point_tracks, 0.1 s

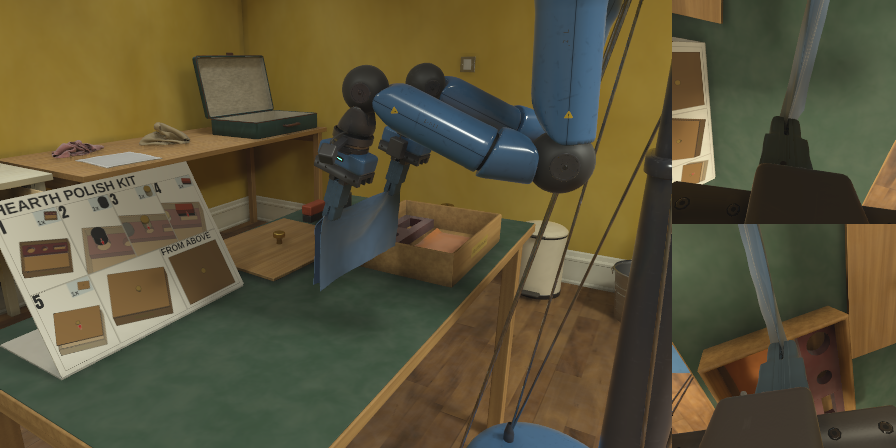R 118 -75 1099, -23 86 45, -77 -44 45, 2. L -6 -23 937, -24 86 45, 77 45 -45, 2. Base. Camera 1245, -1 -95 -31
0: (408.3, 133.2, 1.045)
1: (395.8, 189.2, 1.094)
2: (387.2, 184.8, 1.104)
10: (348.5, 148.3, 0.883)
11: (336.5, 213.1, 0.932)
12: (327.0, 207.7, 0.942)
base: (0.000, 0.000, 0.000)

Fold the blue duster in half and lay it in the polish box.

0: (424.0, 129.8, 1.082)
1: (410.7, 183.8, 1.132)
2: (402.9, 180.0, 1.141)
10: (369.8, 143.7, 0.918)
11: (357.3, 206.3, 0.968)
12: (348.1, 201.3, 0.978)
